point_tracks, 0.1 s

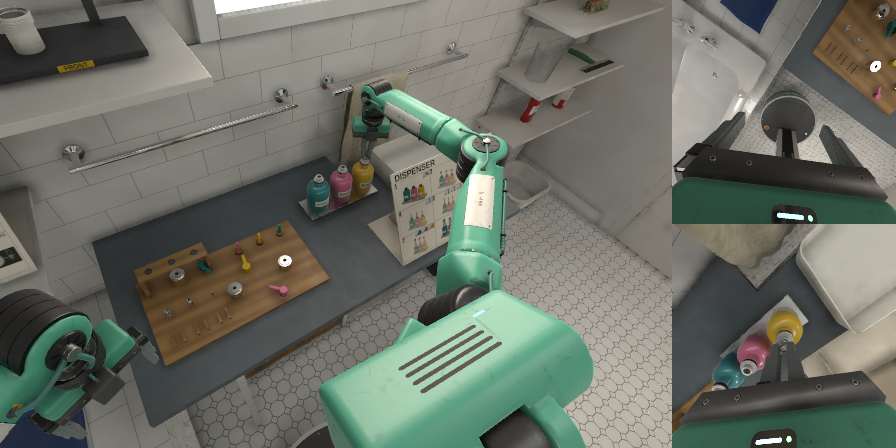R 99 -236 1199, -8 62 78, 100 1 10, 10. L -316 240 528, -8 63 77, 54 -63 56, 110. Base. Camera 957, 8 -63 -78
0: (371.0, 119.7, 1.106)
1: (360.7, 150.5, 1.198)
2: (369.7, 150.8, 1.201)
10: (76.1, 361.8, 0.435)
11: (152.0, 352.4, 0.564)
12: (72.3, 432.7, 0.491)
base: (0.000, 0.000, 0.000)

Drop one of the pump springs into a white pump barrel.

0: (370.7, 120.2, 1.107)
1: (361.9, 150.9, 1.200)
2: (367.9, 151.1, 1.202)
10: (76.2, 361.5, 0.435)
11: (152.0, 352.3, 0.565)
12: (72.4, 432.4, 0.491)
